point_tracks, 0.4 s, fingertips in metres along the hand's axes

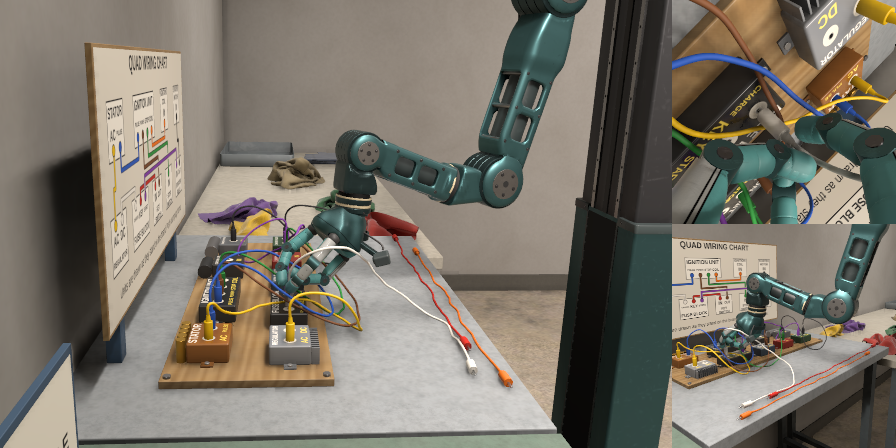R -69 98 1052, -65 74 -20, -58 -64 -50, 17, tips 0 14 131, 16 9 152, -16 9 152. Base. Camera 1310, 3 -97 -24
0: (339.8, 228.7, 1.076)
1: (298.8, 290.9, 1.062)
2: (284.5, 277.0, 1.043)
3 thumb: (0.000, 0.014, 0.131)
4 index: (0.016, 0.009, 0.152)
5 middle: (-0.016, 0.009, 0.152)
base: (0.000, 0.000, 0.000)

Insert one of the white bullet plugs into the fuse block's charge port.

0: (339.2, 227.6, 1.074)
1: (297.9, 289.7, 1.060)
2: (283.7, 276.0, 1.042)
3 thumb: (0.000, 0.014, 0.133)
4 index: (0.015, 0.009, 0.152)
5 middle: (-0.016, 0.010, 0.152)
